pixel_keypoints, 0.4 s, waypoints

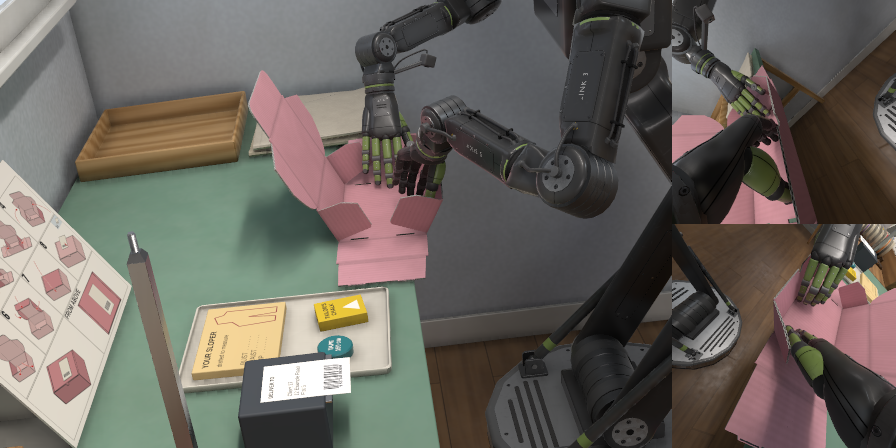R 119 -131 1983, 14 76 63, -2 64 -77, 30, tips 55 104 74, 27 144 97, 6 154 102, -18 145 98, -40 124 84. L 154 -40 1771, -15 89 42, 9 44 -89, 82, tips 14 2 125, 21 -95 126, 4 -96 125, -13 -96 121, -28 -96 107. Base. Camera 1598, -14 -88 -46

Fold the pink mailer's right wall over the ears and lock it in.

R551332501557393501558414504t500500500m496493507r500500500l500500500 L563384502546493500541454502t502500501i500500500m500500500r500499500l500500500 B500500500
